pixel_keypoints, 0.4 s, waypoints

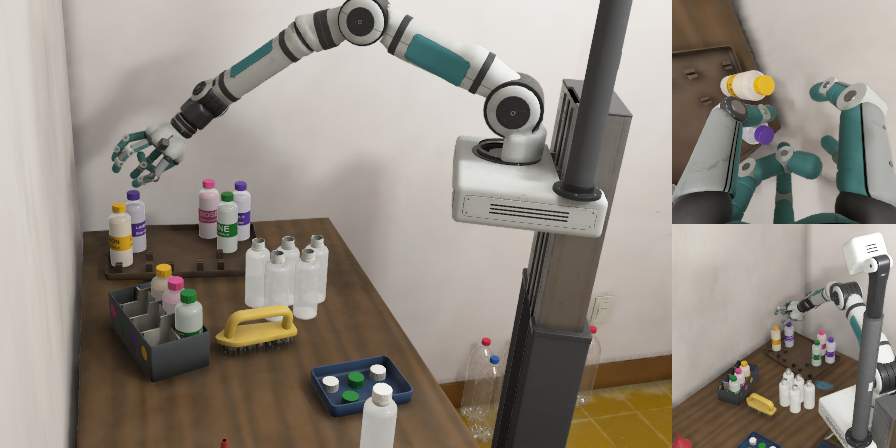R -467 -113 1751, -73 68 9, -46 -58 67, 60, tips 0 -29 146, 55 -17 147, 34 46 146, -17 23 147, 20 7 93. Base. Camera 854, 6 -91 -41

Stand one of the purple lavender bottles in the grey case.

R333378515301445515292415517t500500500i500500500m500500500r500500500l500500500
